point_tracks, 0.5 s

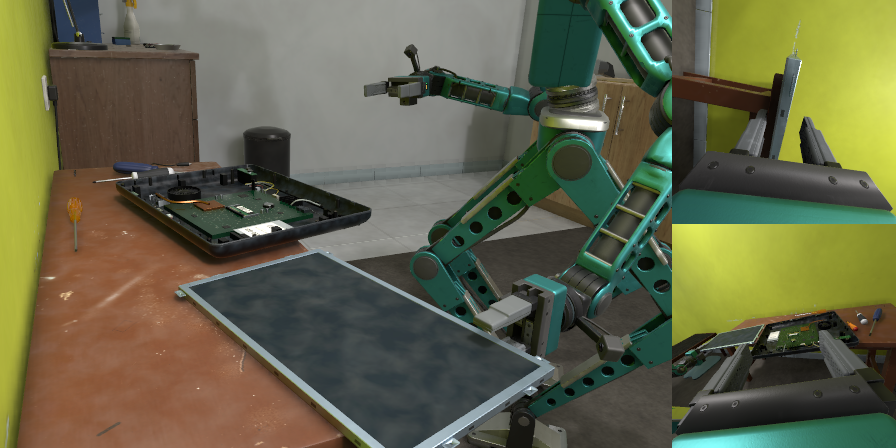R 119 -324 1317, -68 28 -68, -73 -19 66, 94. L 182 143 654, -81 22 -55, -1 -93 -36, 47. Camera 354, 4 -94 -33
0: (412.8, 84.7, 1.398)
1: (403.0, 90.6, 1.279)
2: (366.0, 89.5, 1.354)
10: (544.5, 310.6, 0.720)
11: (488.2, 317.2, 0.641)
12: (483.0, 364.5, 0.666)

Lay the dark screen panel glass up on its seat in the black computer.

10: (531.1, 304.7, 0.732)
11: (469.9, 307.0, 0.659)
12: (465.6, 356.8, 0.685)
